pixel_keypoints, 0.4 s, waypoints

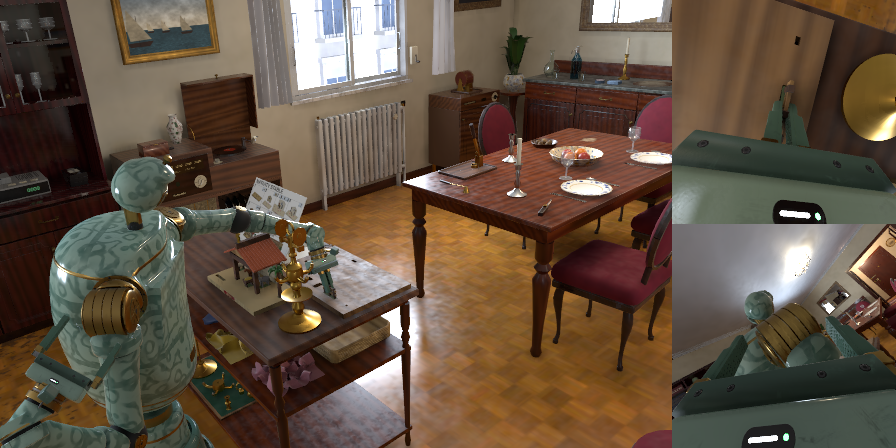R -503 228 1159, 41 -78 47, 88 48 3, 110. L -24 238 2077, 30 95 4, -79 27 -54, 7. Base. Camera 1814, -7 -92 -38

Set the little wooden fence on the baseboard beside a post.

R217745499227642500283687499 L483547499491594500494591497 B500500500
